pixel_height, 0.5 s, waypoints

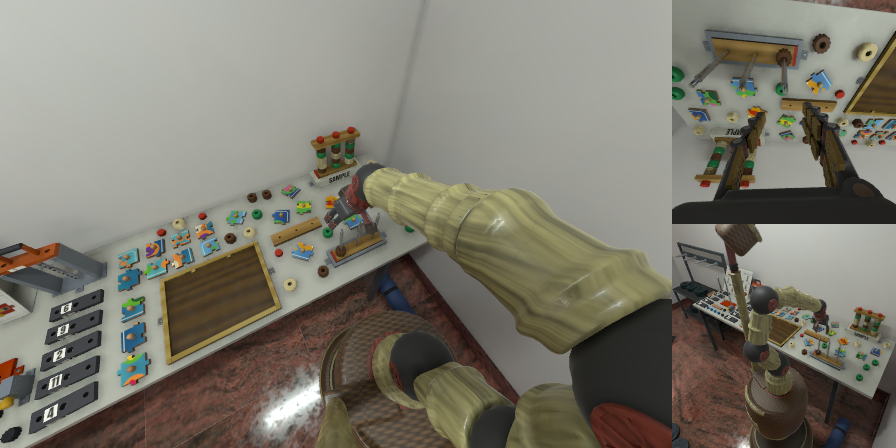R 12 590 423, -23 91 34, -82 1 -57, 60. Base. Head -9 56. Camera 831, 0 83 56, 100 0 0

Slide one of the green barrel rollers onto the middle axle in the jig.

R332211209500456501500 B500500500
